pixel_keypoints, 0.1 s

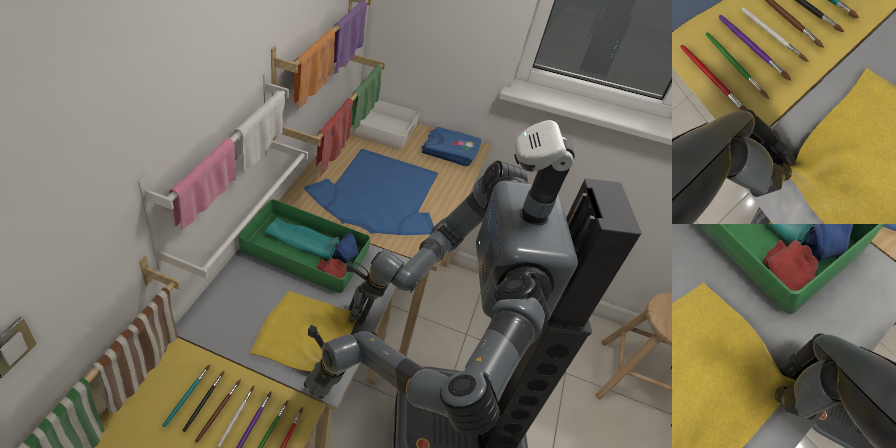R 48 275 1630, -39 92 8, 2 -8 100, 0, tips 17 45 121, 24 57 125, 6 55 123, -13 51 121. L -37 397 1488, 14 10 98, 57 -82 0, 0, tips 14 -44 121, 24 -56 125, 6 -56 124, -13 -51 121. Base. Camera 1346, 7 -73 -68

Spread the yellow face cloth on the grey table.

R533585501517643501517640501t504524487i498481492m500493497r500500500 L479734501490718501485727501t506475487i498518492m500507497r500500500 B500500500
